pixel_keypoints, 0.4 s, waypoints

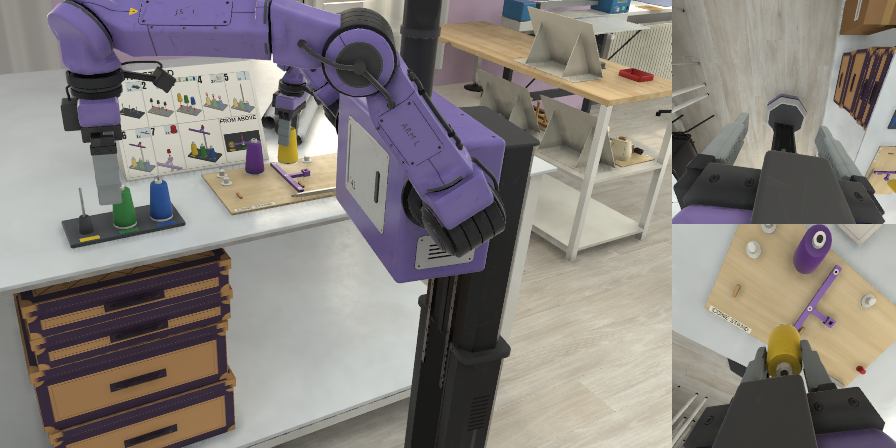R -126 -228 1771, -12 85 51, 32 -45 83, 45. L -314 -62 932, -4 88 47, -31 -46 83, 94. Base. Camera 1689, 4 -88 -48

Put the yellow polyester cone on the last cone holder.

R398282442391358444400347442 L262307499272408499275459499
